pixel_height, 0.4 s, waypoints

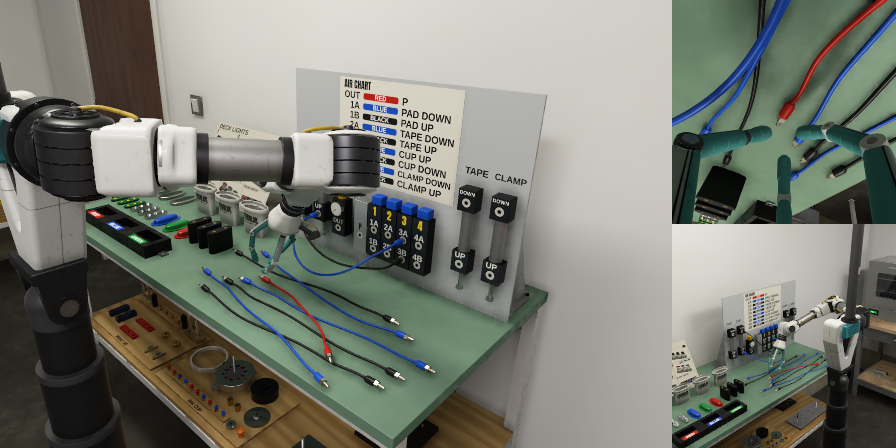R -182 606 1180, -39 87 29, -71 -9 -70, 31, tips 0 -22 200, 19 11 199, -19 11 200. Base. Camera 668, 1 38 92, 100 -1 0

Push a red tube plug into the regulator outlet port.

R264273030500498500501i500500500m500500500 B500500500
